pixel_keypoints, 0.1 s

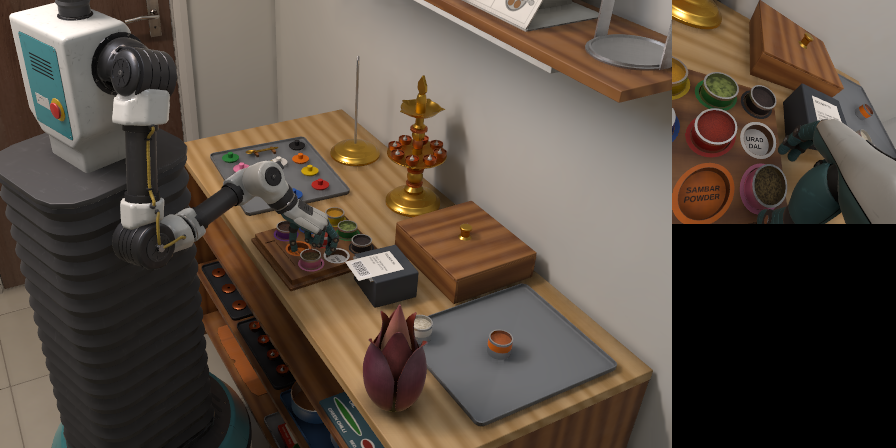R -57 55 1819, -1 83 56, 100 3 -2, 65, tips 16 6 125, 24 86 126, 6 86 125, -10 41 60, -21 39 54. Base. Camera 1924, 2 -83 -56

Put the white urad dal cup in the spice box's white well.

R485446485468509487501513485t499501500i500501500m500500500r500499505l500500502 B500500500
